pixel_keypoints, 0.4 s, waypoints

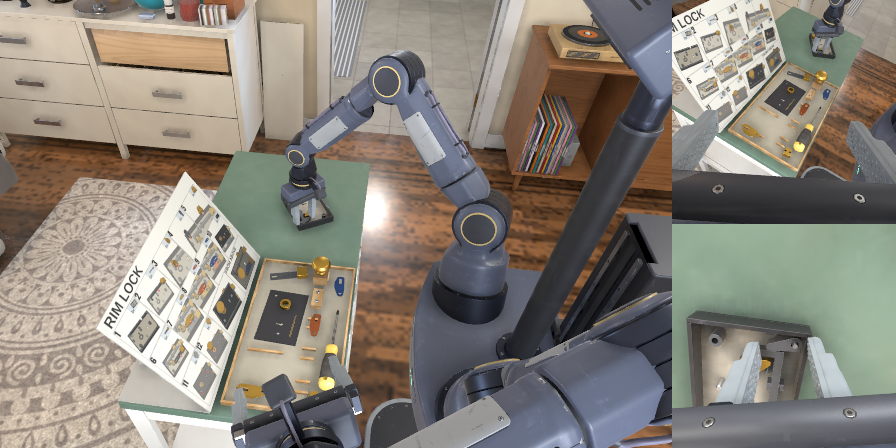R -88 -21 1338, -3 72 69, -80 41 -45, 39. L -58 196 598, -23 -22 95, 94 -29 17, 110. Base. Camera 948, 3 -72 -69

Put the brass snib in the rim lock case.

R466427477475474477459486480 L470832500 B500500500
